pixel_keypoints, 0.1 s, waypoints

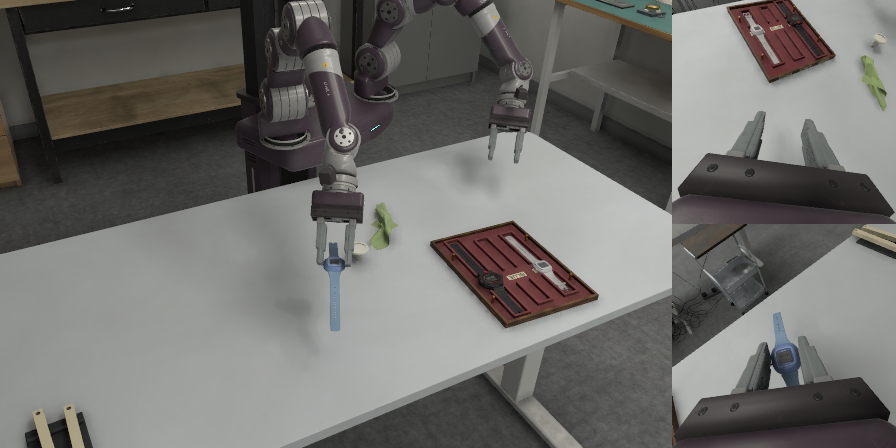R -3 64 1186, -7 98 -21, -100 -6 7, 40. L 417 -169 1613, -18 97 -17, -97 -15 20, 52. Base. Camera 869, 1 -83 -56

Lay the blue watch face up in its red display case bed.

R501456501511551500482549500 L672330501651393501680399500 B479390384
